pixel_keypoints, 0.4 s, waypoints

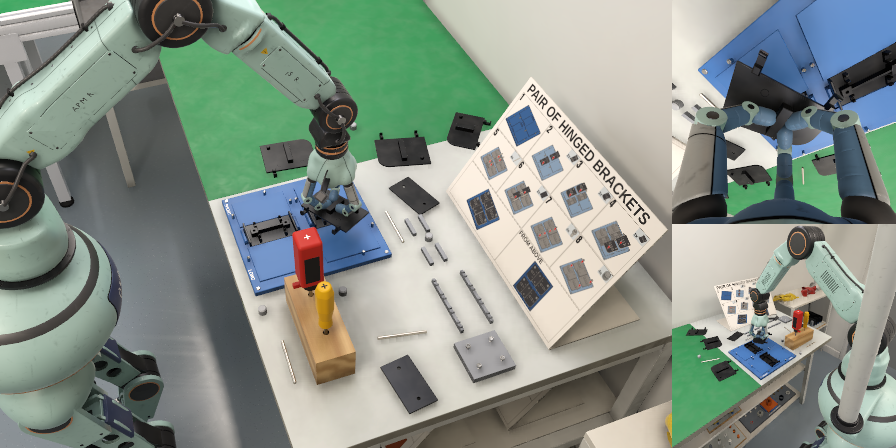R -7 -34 1445, 1 67 74, -75 -49 45, 10, tips 0 -18 132, 7 6 132, -9 6 132. Base. Camera 1927, -1 -67 -74

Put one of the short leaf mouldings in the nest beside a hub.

R450385519458453522448452513t500504498i498495498m500498499 B500500500
